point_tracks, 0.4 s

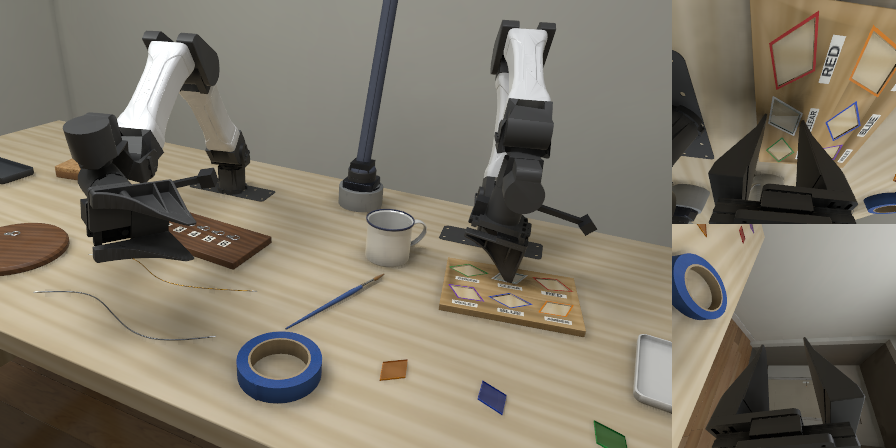R -187 17 674, 61 48 -63, 18 -86 -48, 49. L 305 80 937, -17 87 47, -36 39 -85, 43. Camera 497, 4 -90 -44
0: (148.1, 194.4, 0.750)
1: (184.7, 259.7, 0.691)
2: (187.2, 212.8, 0.658)
10: (533.6, 208.6, 0.880)
11: (508.6, 277.9, 0.910)
12: (511.7, 261.0, 0.964)

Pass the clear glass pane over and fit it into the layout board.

0: (148.1, 194.6, 0.750)
1: (184.8, 259.8, 0.691)
2: (187.3, 213.0, 0.658)
10: (534.4, 203.6, 0.878)
11: (508.8, 275.5, 0.902)
12: (512.8, 254.2, 0.969)
